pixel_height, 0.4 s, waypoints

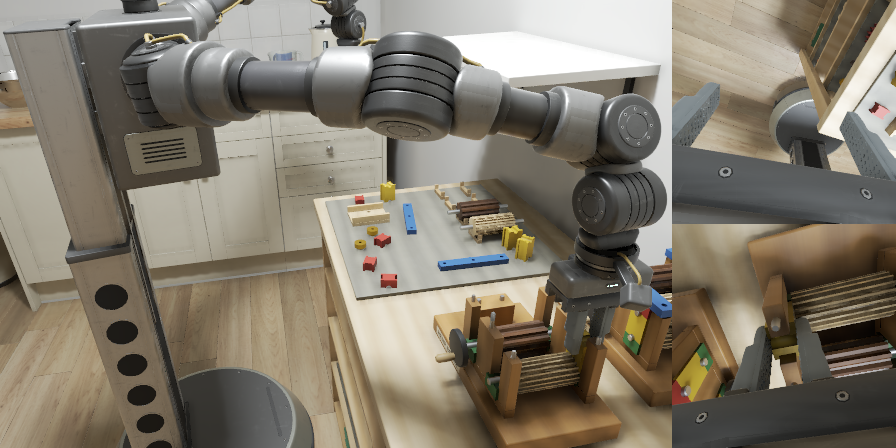R 311 467 527, -1 100 0, -99 -1 -17, 23. L 27 355 1436, 0 100 0, 31 0 -95, 110. Base. Camera 575, -2 46 89, 100 5 0

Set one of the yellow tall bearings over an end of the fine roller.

R582343103500500500515 L350101220 B500500500
